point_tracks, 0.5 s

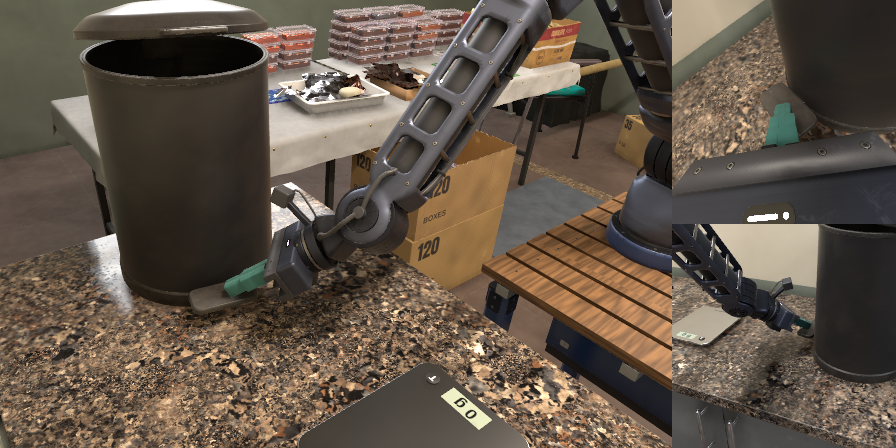R -144 89 772, -86 42 29, 4 -52 86, 0. Camera 537, 4 -85 -52
0: (305.1, 251.3, 0.737)
1: (233.0, 289.4, 0.764)
2: (235.7, 280.8, 0.781)

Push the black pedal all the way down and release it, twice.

0: (304.4, 268.2, 0.752)
1: (234.4, 305.8, 0.780)
2: (237.1, 297.0, 0.797)
